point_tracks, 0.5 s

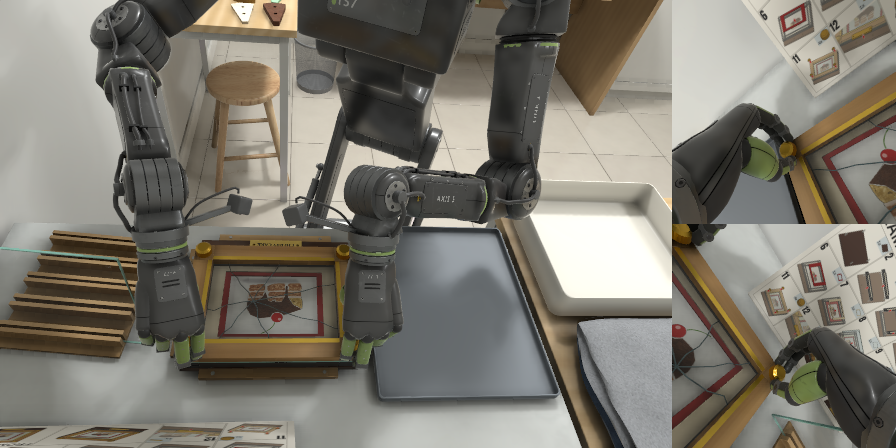R -209 163 624, -23 70 68, 38 71 -59, 18, tips 16 30 125, 24 64 126, 6 61 125, -10 43 56, -22 42 51. L 21 167 649, -9 66 75, -3 -75 66, 18, tips 14 -31 124, 24 -63 125, 6 -65 125, -10 -42 56, -22 -42 51. Base. Camera 1452, 9 -66 -75
0: (183.3, 289.4, 0.543)
1: (180.1, 330.1, 0.636)
2: (185.3, 353.8, 0.613)
3: (0.016, 0.030, 0.125)
4: (0.024, 0.064, 0.126)
5: (0.006, 0.061, 0.125)
6: (-0.010, 0.043, 0.056)
7: (-0.022, 0.042, 0.051)
10: (361.4, 294.4, 0.560)
11: (349.4, 328.1, 0.662)
12: (350.7, 352.8, 0.636)
13: (0.014, -0.031, 0.124)
14: (0.024, -0.063, 0.125)
15: (0.006, -0.065, 0.125)
16: (-0.010, -0.042, 0.056)
17: (-0.022, -0.042, 0.051)
base: (0.000, 0.000, 0.000)

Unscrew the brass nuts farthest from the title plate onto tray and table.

0: (180.8, 301.8, 0.533)
1: (188.3, 334.6, 0.633)
2: (177.8, 348.1, 0.619)
3: (0.016, 0.040, 0.122)
4: (0.023, 0.059, 0.124)
5: (0.006, 0.058, 0.124)
6: (-0.010, 0.041, 0.063)
7: (-0.021, 0.039, 0.057)
10: (362.6, 294.9, 0.558)
11: (356.6, 335.5, 0.654)
12: (345.1, 345.3, 0.642)
13: (0.016, -0.040, 0.122)
14: (0.023, -0.060, 0.124)
15: (0.006, -0.061, 0.124)
16: (-0.010, -0.040, 0.063)
17: (-0.021, -0.040, 0.057)
